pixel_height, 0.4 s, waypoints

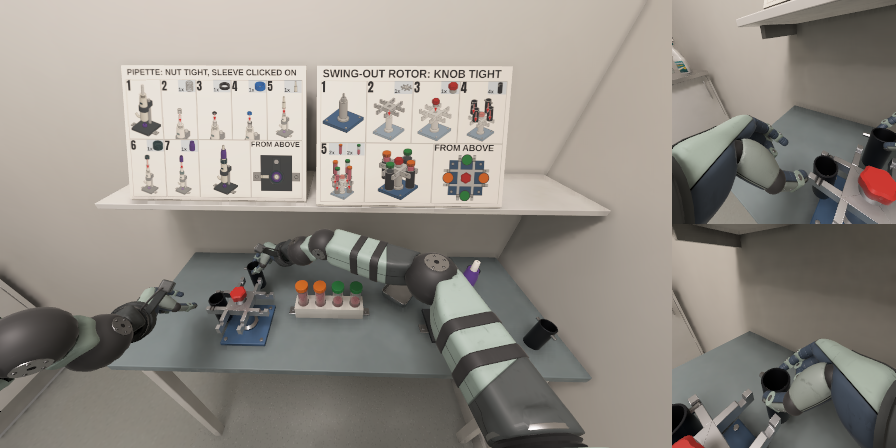R -235 473 461, -71 68 -18, -23 1 97, 20, tips 11 17 104, 12 61 105, 5 38 53, -9 37 46. L -342 436 317, 35 75 56, 85 0 -53, 26, tips 12 -13 104, 12 -67 105, 5 -36 62, -8 -33 55. Base. Head -12 35. Camera 611, 0 58 82, 100 0 0

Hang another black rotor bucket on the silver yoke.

R251265136500497500485t501513497i502487497m500500501r500500500 L184299175500500500499t500500500i500500500m500500500r500500500 B500499500 E500501
